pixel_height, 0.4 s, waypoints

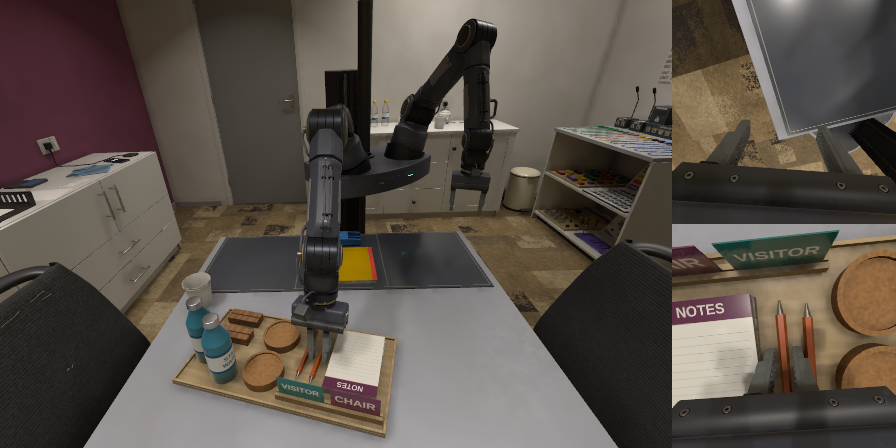R -54 557 469, -7 97 -24, -97 -1 26, 19. L 416 449 951, 0 100 0, -93 0 36, 76. Base. Camera 581, -1 46 89, 100 3 0

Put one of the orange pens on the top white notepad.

R318354025499500500481 B500500500
